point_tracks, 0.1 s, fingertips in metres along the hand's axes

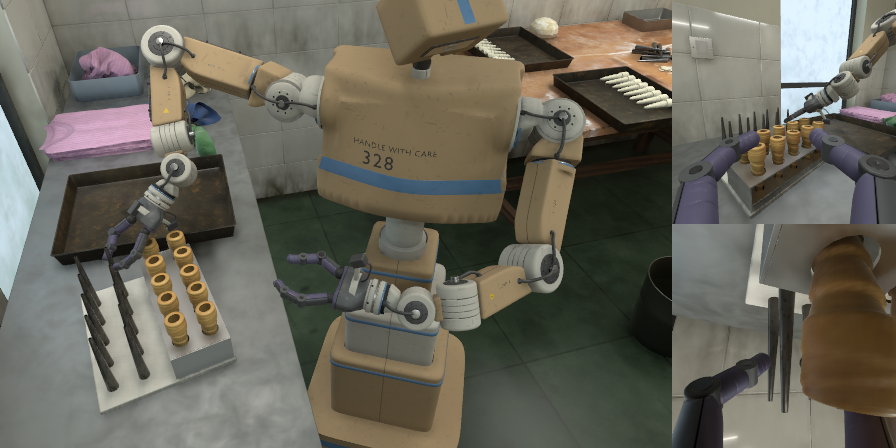R -474 76 1084, -57 82 -9, 71 44 -55, 27, tips 0 -21 146, 0 23 146. L -86 87 916, -96 -25 16, 28 -64 72, 47, tips 0 32 146, 0 -31 147. Base. Camera 863, 0 -77 -63
0: (146.4, 212.7, 1.094)
1: (107.2, 253.3, 1.097)
2: (117.5, 263.8, 1.071)
3 thumb: (0.000, -0.021, 0.146)
4 index: (0.000, 0.023, 0.146)
10: (351.3, 289.2, 0.897)
11: (293.7, 258.6, 0.940)
12: (280.6, 284.8, 0.892)
13 thumb: (0.000, 0.032, 0.146)
14 index: (0.000, -0.031, 0.147)
base: (0.000, 0.000, 0.000)

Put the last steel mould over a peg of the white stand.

0: (148.5, 200.1, 1.082)
1: (109.2, 241.5, 1.084)
2: (119.1, 251.3, 1.059)
4 index: (0.000, 0.021, 0.146)
10: (370.9, 290.3, 0.884)
11: (312.7, 256.7, 0.931)
12: (298.1, 288.2, 0.875)
13 thumb: (0.000, 0.038, 0.146)
14 index: (0.000, -0.038, 0.147)
